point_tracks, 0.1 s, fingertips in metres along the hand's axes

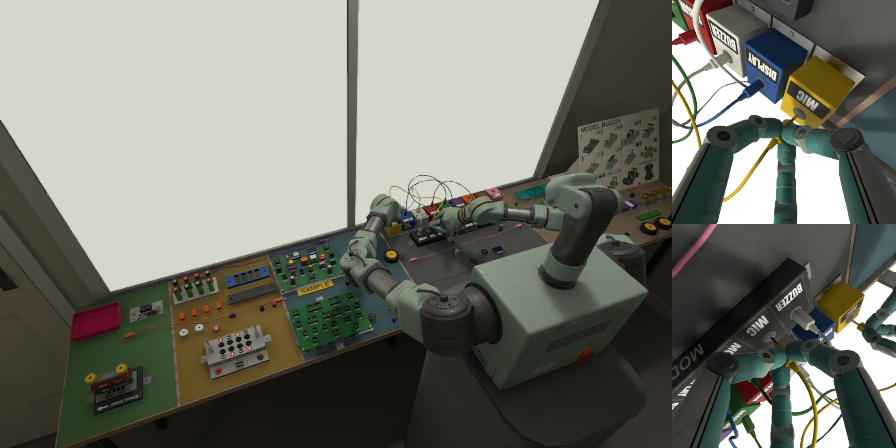R 369 6 1521, -51 21 84, -55 -82 -12, 4, tips 0 -6 143, 11 3 145, -11 3 145. L 218 -39 1542, 24 6 97, -19 98 -1, 4, tips 0 6 142, 11 -3 144, -11 -3 144. Base. Camera 1099, -2 -74 -67
0: (455.6, 217.5, 1.420)
1: (433.3, 227.1, 1.522)
2: (430.1, 222.0, 1.519)
3 thumb: (0.000, -0.006, 0.143)
4 index: (0.011, 0.003, 0.145)
5 middle: (-0.011, 0.003, 0.145)
10: (387.7, 210.1, 1.426)
11: (390.7, 215.9, 1.542)
12: (391.8, 209.9, 1.542)
13 thumb: (0.000, 0.006, 0.142)
14 index: (0.011, -0.003, 0.144)
15 middle: (-0.011, -0.003, 0.144)
base: (0.000, 0.000, 0.000)

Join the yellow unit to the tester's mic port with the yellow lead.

0: (455.0, 217.4, 1.424)
1: (432.9, 226.9, 1.526)
2: (430.1, 222.6, 1.523)
3 thumb: (0.000, -0.001, 0.139)
4 index: (-0.006, -0.003, 0.135)
5 middle: (0.006, -0.003, 0.136)
10: (387.4, 210.6, 1.430)
11: (390.5, 215.8, 1.546)
12: (391.4, 210.8, 1.547)
13 thumb: (0.000, 0.005, 0.141)
14 index: (-0.006, -0.001, 0.135)
15 middle: (0.005, -0.001, 0.136)
